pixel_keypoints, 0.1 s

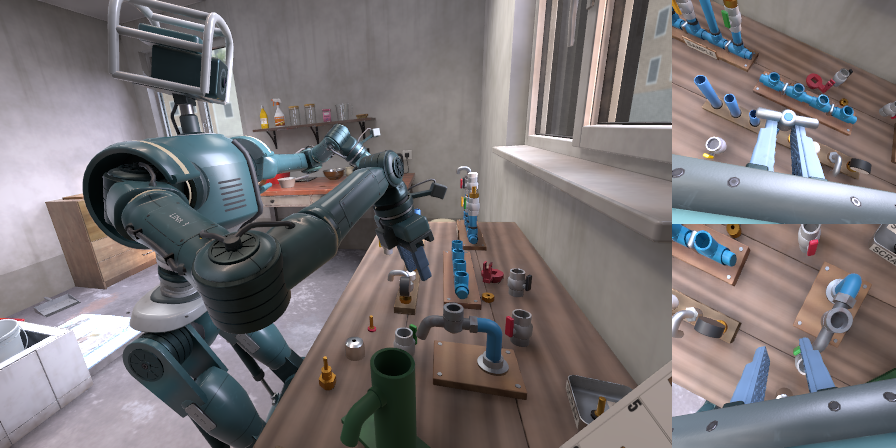R 158 87 597, 40 84 37, 35 23 -91, 34. L 164 -124 942, 77 63 13, -7 29 -95, 16. Base. Camera 1222, -9 -96 -28

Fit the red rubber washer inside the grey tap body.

R562482538572551535590564539 L523399500553438508552437492 B499495481
